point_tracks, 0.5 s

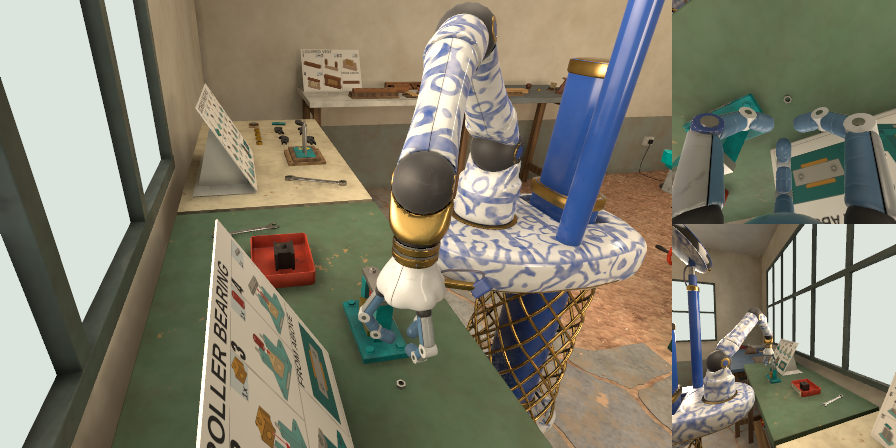R 99 175 600, -1 89 46, -67 33 -66, 25, tips 0 -21 132, 18 10 132, -18 10 132. Base. Camera 508, 2 -89 -46
0: (411.4, 274.3, 0.545)
1: (411.7, 334.8, 0.615)
2: (394.4, 351.2, 0.585)
3: (0.000, -0.021, 0.132)
4: (0.018, 0.010, 0.132)
5: (-0.018, 0.010, 0.132)
base: (0.000, 0.000, 0.000)

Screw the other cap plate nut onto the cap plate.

0: (409.7, 309.5, 0.563)
1: (408.7, 363.6, 0.634)
2: (395.1, 383.0, 0.601)
3: (0.000, -0.020, 0.132)
4: (0.017, 0.010, 0.132)
